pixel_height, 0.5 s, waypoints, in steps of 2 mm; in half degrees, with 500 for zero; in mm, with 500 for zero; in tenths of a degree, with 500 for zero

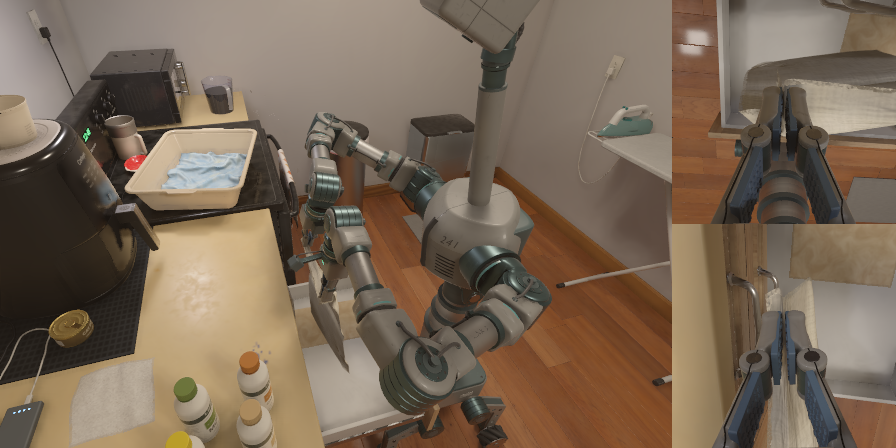R -74 676 771, -24 95 19, 93 17 32, 2. L -17 673 573, -17 98 -3, -33 -2 94, 2. Base. Camera 1170, 1 62 78, 100 -1 0

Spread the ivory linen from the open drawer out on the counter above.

R298241247500500503498 L315298247498499503498
